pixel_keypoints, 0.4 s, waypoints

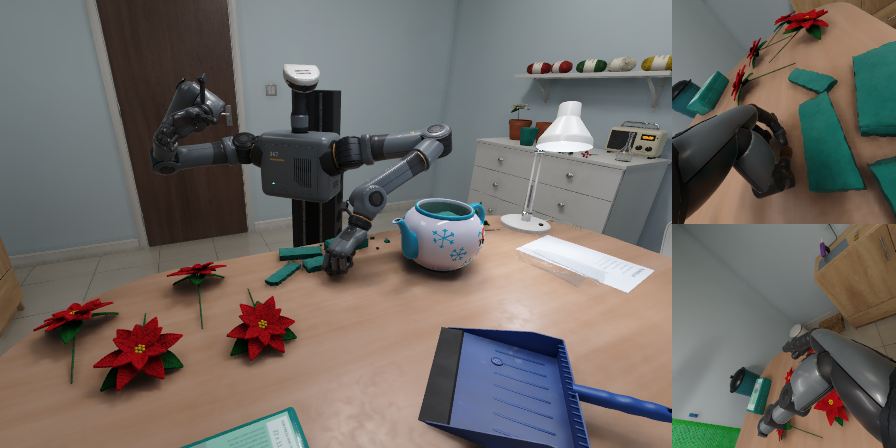R -359 -235 822, 56 46 -69, -82 42 -39, 96, tips 17 -13 122, 29 106 124, 6 107 125, -18 107 121. L 9 136 919, -1 92 38, 66 -28 70, 7, tips 17 -29 107, 25 -61 109, 6 -44 68, -13 -40 60. Camera 477, 2 -93 -38

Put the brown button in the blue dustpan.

R343339500 L506487446506548447503553450t501498499i499504498m500500498r500499499
